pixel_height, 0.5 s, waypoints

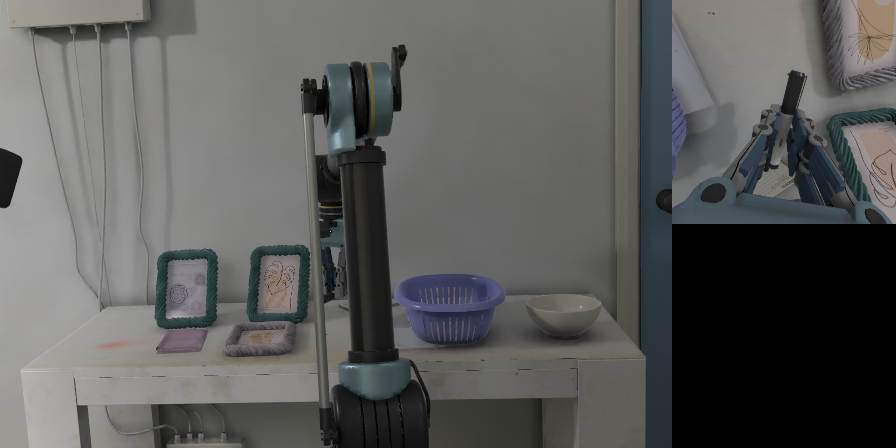R -22 429 1876, -2 100 0, -88 -2 47, 16. Camera 518, -1 15 99, 100 5 0

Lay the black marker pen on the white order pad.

R366274081504544502484
